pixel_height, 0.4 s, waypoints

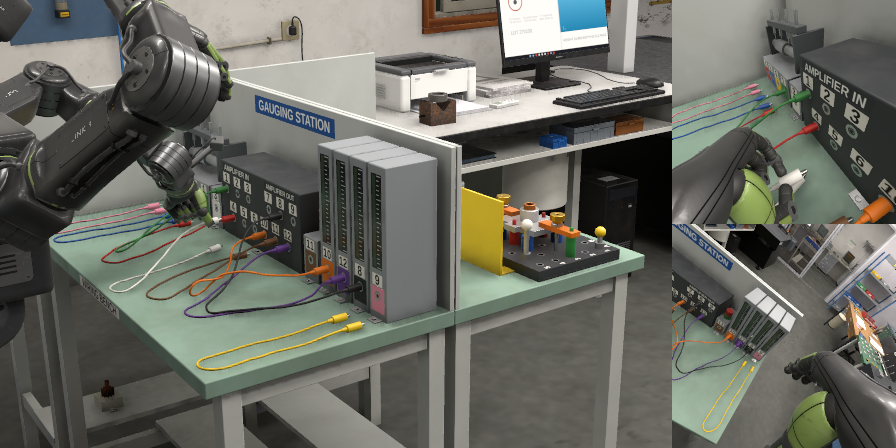R -231 270 1430, 0 100 0, 85 0 53, 96, tips 15 -12 123, 21 106 124, 4 106 125, -13 107 122, -28 104 102. L -281 644 1972, 41 90 18, 44 -2 -90, 3, tips 17 -34 107, 18 -57 108, 6 -45 63, -10 -43 56, -22 -42 51. Base. Camera 710, -1 31 95, 100 3 0

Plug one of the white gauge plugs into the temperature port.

R179095440 L177197103491498498497t500494496i501507496m500500500r500500500l500500500 B500500500
